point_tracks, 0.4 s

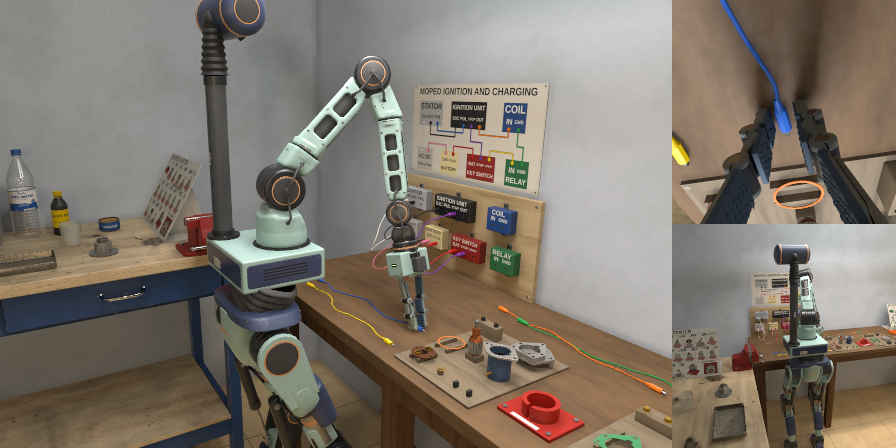R 209 248 1342, 16 99 2, 80 -14 59, 21. Base. Camera 599, 0 -97 -25
0: (408.8, 273.3, 1.339)
1: (410.5, 321.2, 1.329)
2: (421.9, 317.2, 1.354)
base: (0.000, 0.000, 0.000)

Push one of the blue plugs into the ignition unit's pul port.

0: (408.5, 275.1, 1.341)
1: (411.9, 322.4, 1.334)
2: (420.4, 319.3, 1.352)
